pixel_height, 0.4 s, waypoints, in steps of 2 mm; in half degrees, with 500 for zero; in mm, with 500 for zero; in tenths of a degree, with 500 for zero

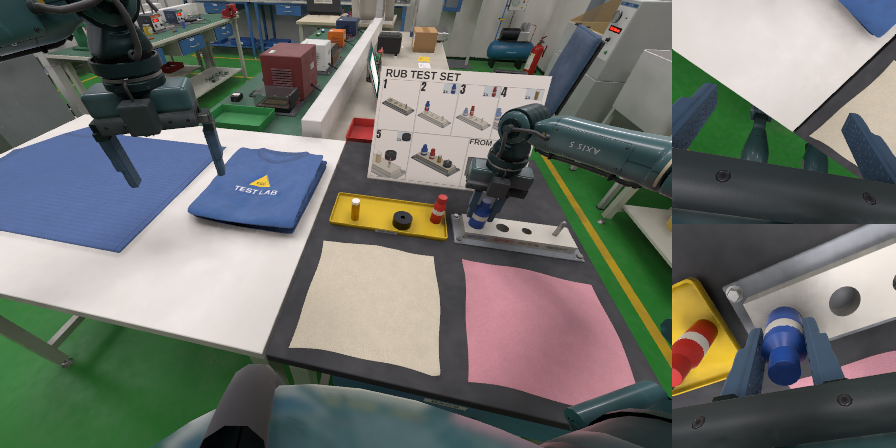R 329 421 473, 0 100 0, 93 0 -36, 33. L -236 231 353, 0 100 0, 97 0 25, 110. Base. Camera 1280, 0 69 72, 100 0 0

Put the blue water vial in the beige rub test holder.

R478216424500500500490 L176170525 B500500500
